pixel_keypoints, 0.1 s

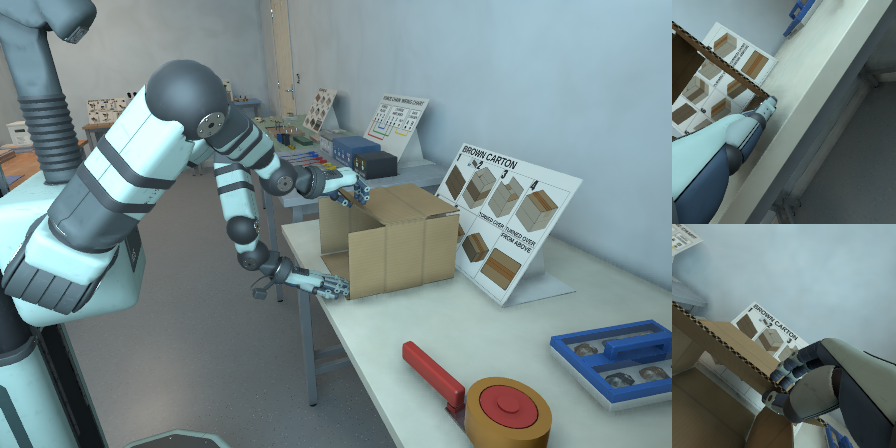R 39 -54 875, 44 57 69, 77 -63 3, 11, tips 13 26 103, 19 49 104, 3 50 104, -11 49 101. L -36 196 937, 32 87 37, -95 32 6, 25, tips 47 -87 62, 22 -120 82, 4 -129 86, -15 -121 82. Base. Camera 1282, -5 -92 -38

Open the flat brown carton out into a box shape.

R493406500508473500526451501t499488501i499514501m500513501r501511501 L467563503477630502489626503t500500500i500499496m501518515r501502502 B500500500
